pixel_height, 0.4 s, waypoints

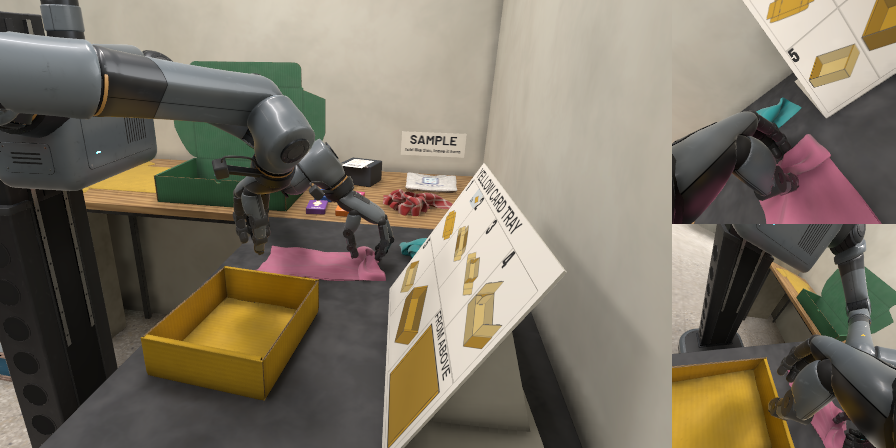R -136 297 708, 0 100 0, -47 -1 88, 35, tips 17 21 124, 26 72 125, 6 72 125, -15 73 121. L 69 403 892, 0 100 0, -100 0 6, 34, tips 16 -22 124, 26 -72 125, 6 -72 125, -15 -73 121. Base. Camera 444, 0 35 93, 100 -1 0

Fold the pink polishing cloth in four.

R253238147500500500501t500500500i500500500m500500500r500500500 L360230090500532501501t500500500i500500500m500500500r500500500 B500500500
